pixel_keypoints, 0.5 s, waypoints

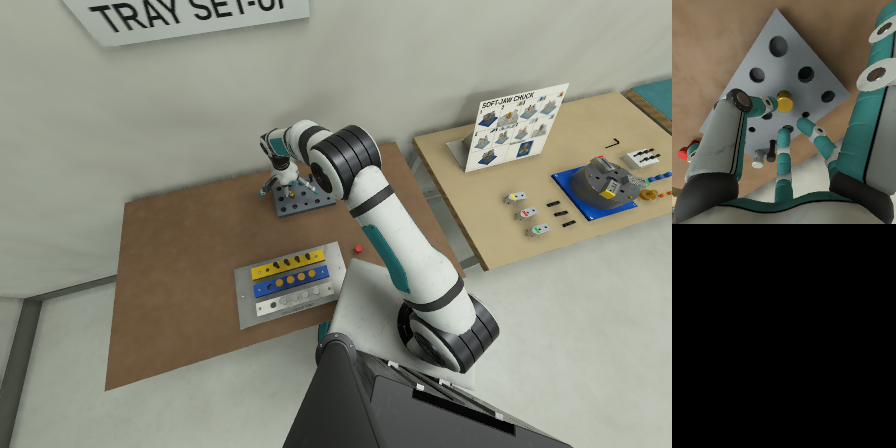R -192 -150 930, 0 41 91, -6 -91 41, 35, tips 0 -25 146, 113 -36 129, 15 21 147, -15 20 146, -113 -37 129. Base. Head 18 66. Camera 875, 0 -41 -91

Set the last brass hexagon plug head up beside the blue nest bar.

R448424522454459517454440522t500500500i500500500m500500500r500500500l500500500 B500500500
